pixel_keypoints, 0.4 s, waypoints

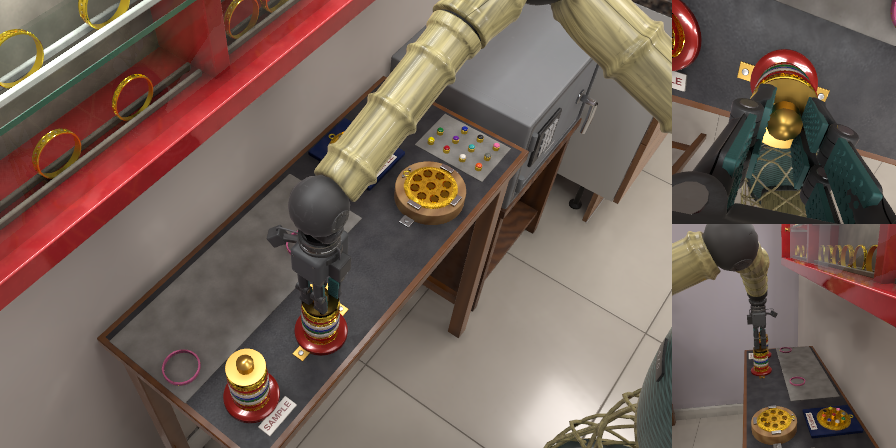R -26 112 1233, -1 59 80, 60 -64 48, 25. Base. Camera 1193, 0 -60 -80

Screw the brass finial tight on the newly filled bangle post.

R483539500473603507494596493 B500500500
